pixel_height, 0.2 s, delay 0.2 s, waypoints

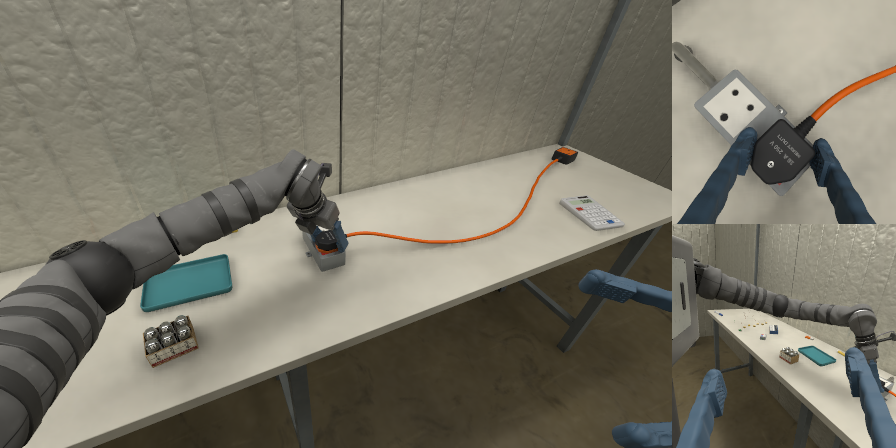R 257 281 176, -97 9 24, 21 -27 94, 124. L -16 522 620, 22 90 38, 86 1 -51, 57. Camera 590, 0 61 79, 100 0 0

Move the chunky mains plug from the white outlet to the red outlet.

R611347308500500500500 L328237073497500501490
